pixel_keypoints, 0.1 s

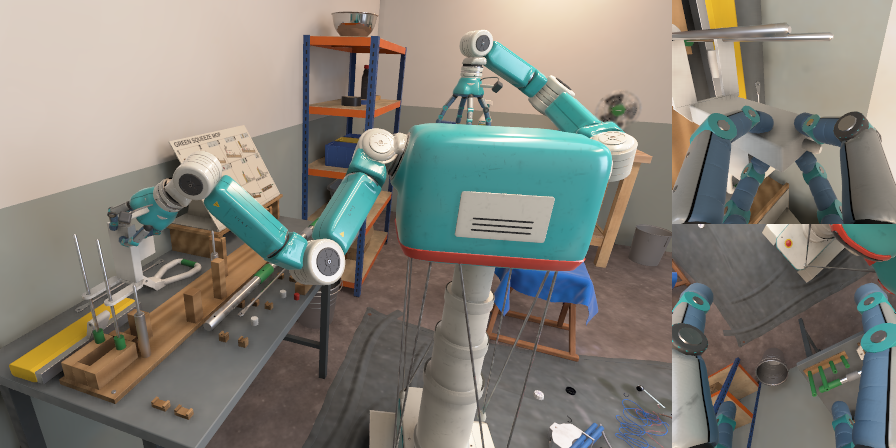R 379 -300 1150, -4 93 37, -99 -7 7, 126, tips 0 -73 123, 72 0 123, 0 72 123, -72 0 123. L -415 12 762, -81 46 38, -56 -37 -74, 26, tips 0 20 122, 20 0 122, 0 -19 122, -19 0 123. Base. Camera 584, 4 -93 -37

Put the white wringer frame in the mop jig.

R632284500i500500500m500500500r500500500 L331493520286530527300537512t500480490i475498488m499531477r529498480 B500500500
